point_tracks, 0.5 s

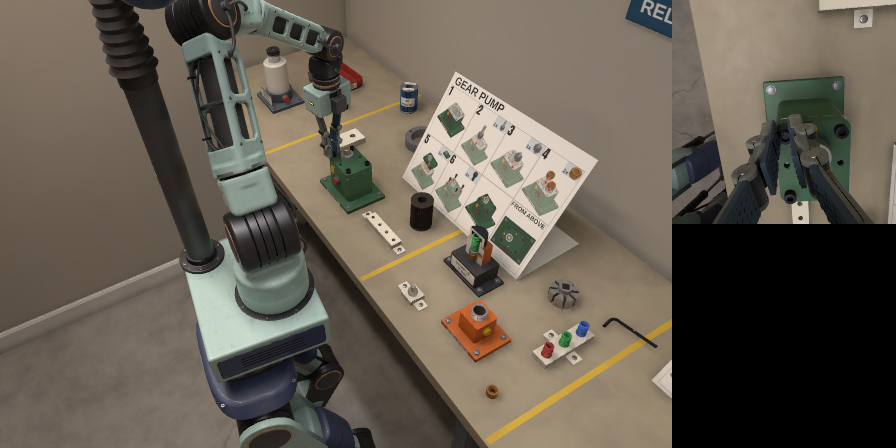R -11 -190 1354, 6 71 70, 76 -49 43, 11. Base. Camera 1805, -6 -70 -71
0: (327.4, 106.0, 1.269)
1: (325.8, 149.9, 1.347)
2: (335.4, 144.6, 1.361)
base: (0.000, 0.000, 0.000)

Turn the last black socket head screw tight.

0: (327.5, 106.0, 1.269)
1: (323.4, 150.6, 1.345)
2: (338.4, 143.3, 1.363)
